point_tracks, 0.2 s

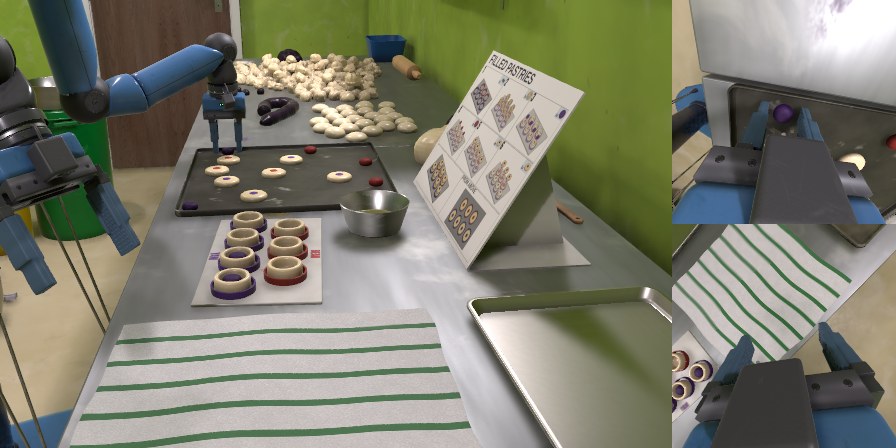R -249 34 697, 49 87 2, -53 32 -79, 94. L -254 -182 1643, 1 90 43, 100 -4 8, 43. Base. Camera 456, -1 -93 -37
0: (23.7, 152.2, 0.694)
1: (128.1, 238.3, 0.742)
2: (35.1, 279.6, 0.652)
10: (222.7, 95.2, 1.591)
11: (240.1, 145.0, 1.645)
12: (213.0, 145.9, 1.640)
base: (0.000, 0.000, 0.000)

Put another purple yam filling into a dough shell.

0: (23.6, 152.4, 0.694)
1: (128.0, 238.4, 0.742)
2: (35.0, 279.7, 0.652)
10: (222.7, 96.5, 1.592)
11: (240.2, 146.1, 1.646)
12: (213.1, 147.1, 1.642)
